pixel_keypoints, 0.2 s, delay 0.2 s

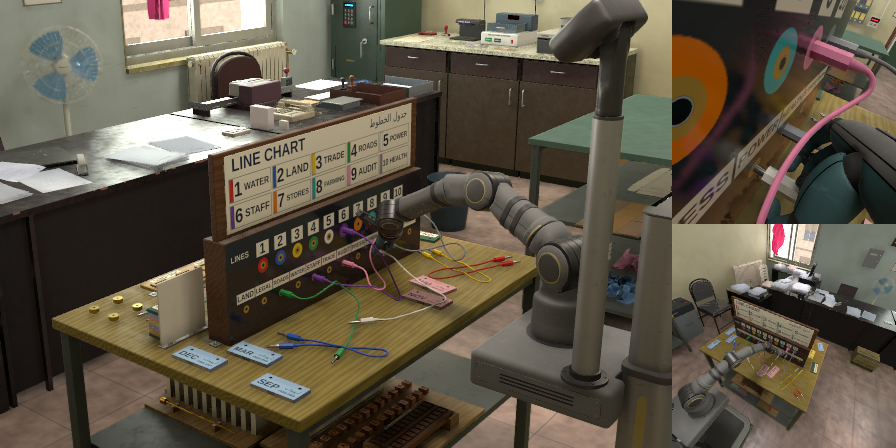R 115 80 2473, -39 75 54, 56 -28 78, 17, tips 15 19 91, 14 60 91, 5 36 61. Base. Camera 942, -1 -95 -32

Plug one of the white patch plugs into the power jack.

R564498497542546502546542496t503528486i505476487m500500498 B500500500
